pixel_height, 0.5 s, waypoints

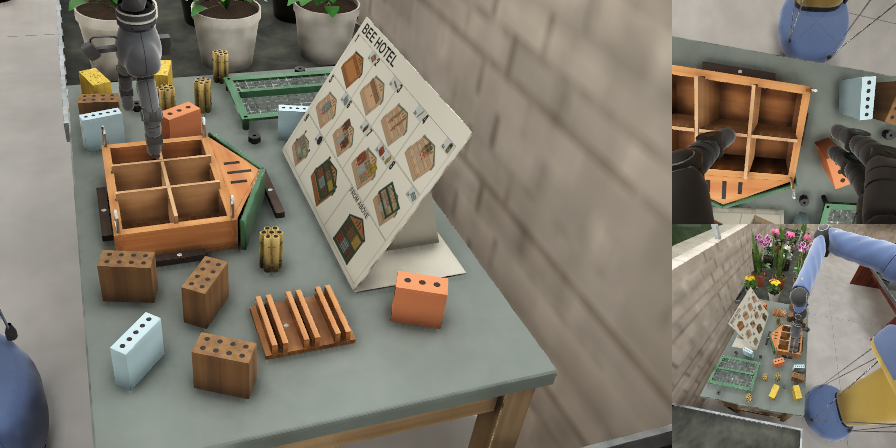R -283 632 1111, -3 100 6, -39 -7 92, 123, tips 0 -75 177, 15 70 178, -15 71 178. Base. Camera 754, 4 60 80, 100 -7 0

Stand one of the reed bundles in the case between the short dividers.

R151103117498463498466t500515500i500477499m500478500 B500500500
